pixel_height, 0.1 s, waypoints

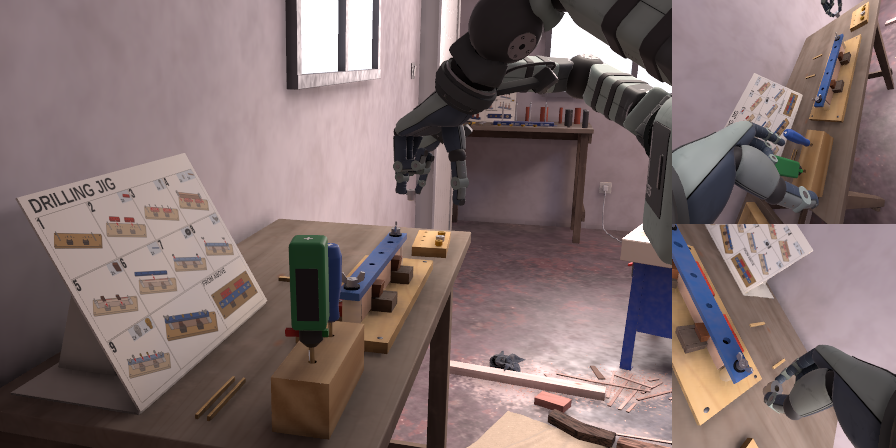R 153 264 1413, 1 100 0, -100 1 -1, 7, tips 13 25 104, 13 51 105, 5 38 53, -9 36 47. L 105 147 782, 0 100 0, 69 1 -72, 48, tips 13 2 105, 12 -80 106, 5 -36 62, -9 -34 55. Base. Camera 432, 0 23 97, 100 0 0

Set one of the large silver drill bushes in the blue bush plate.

R393202154500494500493t501512496i502488496m500500500r500499501 L427189285501501500499t500499500i500501500m500500500r500500500 B500500500
